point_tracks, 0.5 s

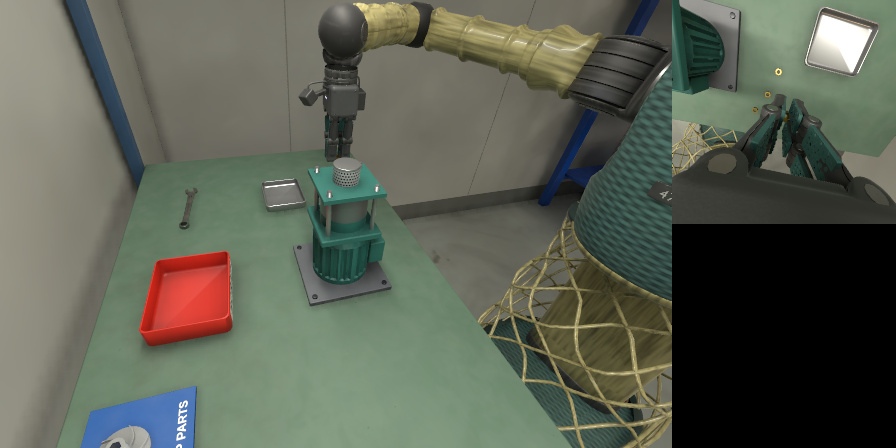R 3 -160 716, -4 79 61, -23 -61 76, 8. Camera 1234, 5 -79 -61
0: (339.1, 94.5, 0.643)
1: (337.9, 153.3, 0.706)
2: (334.9, 147.8, 0.727)

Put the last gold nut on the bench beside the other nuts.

0: (334.7, 147.6, 0.729)
1: (332.3, 194.9, 0.795)
2: (332.7, 190.5, 0.810)
